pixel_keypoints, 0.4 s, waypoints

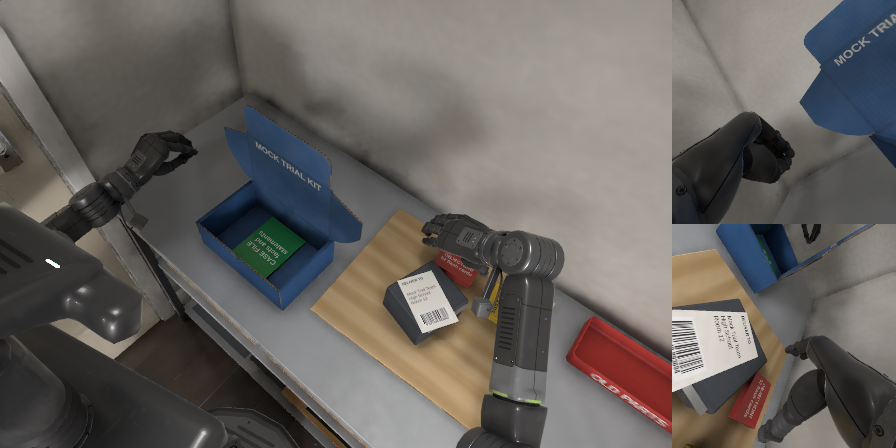R 233 60 875, 18 27 95, -81 -51 30, 96, tips 15 -18 120, 21 108 123, 4 112 122, -12 113 118, -28 110 99. L -324 -159 982, 54 -24 81, -36 80 48, 0, tips 13 -43 122, 21 -51 125, 4 -51 126, -12 -51 122, -28 -53 109. Base. Camera 856, 4 -58 -81

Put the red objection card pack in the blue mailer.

R637507521657551519606505518t500500500i500504497m500500500r500499500l499500500 L306401500t501499500i500502499m500501499r500501500l500499500 B500500500
